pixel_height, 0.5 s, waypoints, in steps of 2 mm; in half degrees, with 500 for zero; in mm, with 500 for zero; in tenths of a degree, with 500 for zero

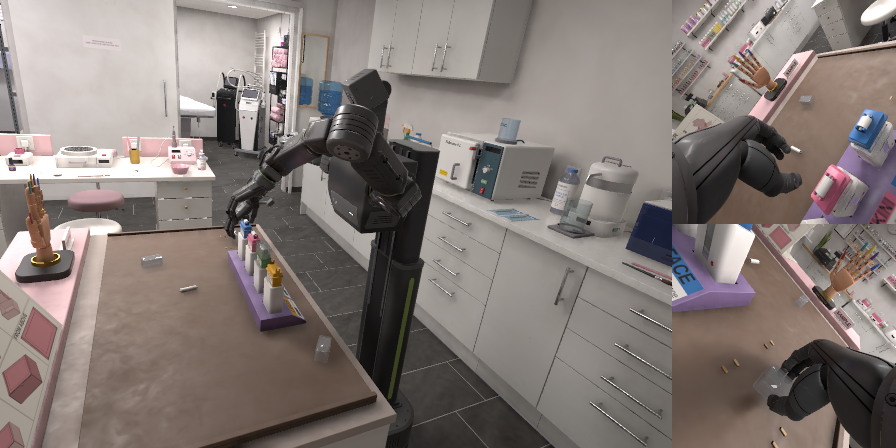R -297 578 1325, 0 100 0, -74 0 -67, 24, tips 13 22 104, 18 59 105, 3 59 105, -11 58 102, -23 57 92. L -217 402 1031, 1 100 -3, 99 -1 14, 27, tips 13 -19 105, 17 -60 106, 3 -59 105, -11 -60 102, -23 -62 92. Base. Camera 1452, 4 35 93, 99 -10 0

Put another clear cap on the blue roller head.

R237227451500501500485t500514496i500490498m500495499r501498500l500500500 L219239498501550500503t500502500i500499500m500499500r500499500l500498500 B500500500
